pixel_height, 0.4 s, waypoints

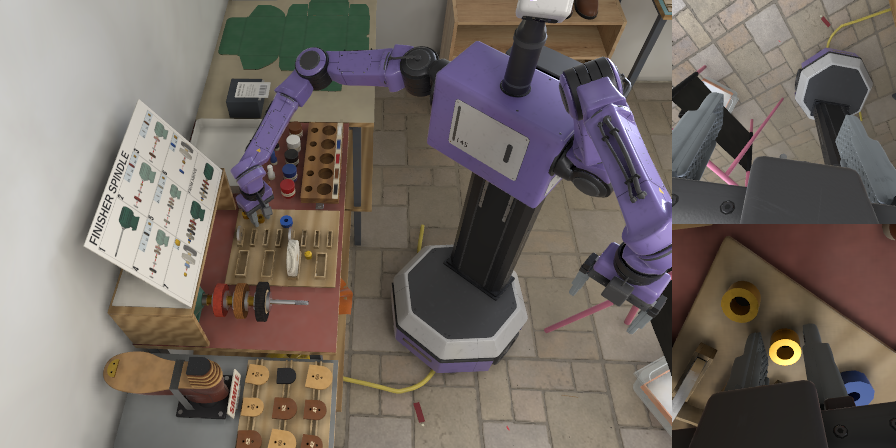R -274 1333 962, 0 100 0, 74 -1 67, 31. L 420 854 422, 0 100 0, -73 0 69, 94. Camera 1347, -3 82 57, 100 4 0

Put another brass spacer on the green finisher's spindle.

R259217014500500500478 L605304492
